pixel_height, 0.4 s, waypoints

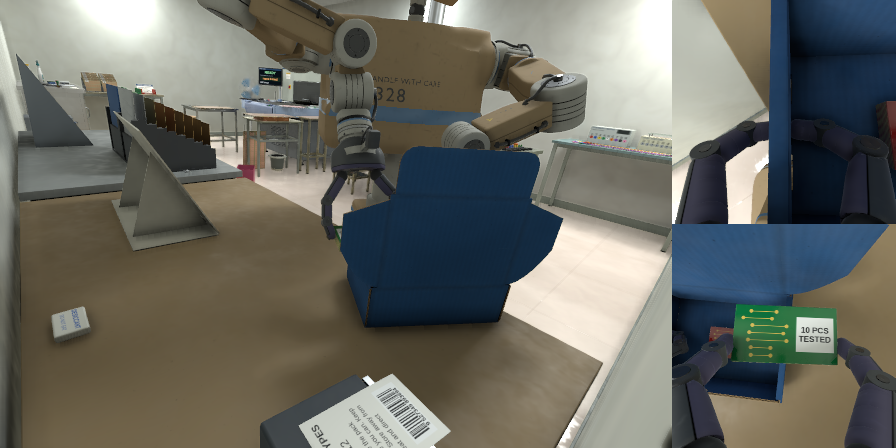R 64 210 509, 16 87 -47, -97 6 -23, 94, tips 0 -55 147, 0 56 147. L 296 343 541, 14 82 -56, -98 4 -19, 4, tips 0 12 129, 0 -9 130. Base. Camera 352, 3 38 93, 100 -8 0

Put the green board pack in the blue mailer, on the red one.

R411231133495471504485t500516500i500477500 L475293009500500500496t500489493i500520485 B500500500
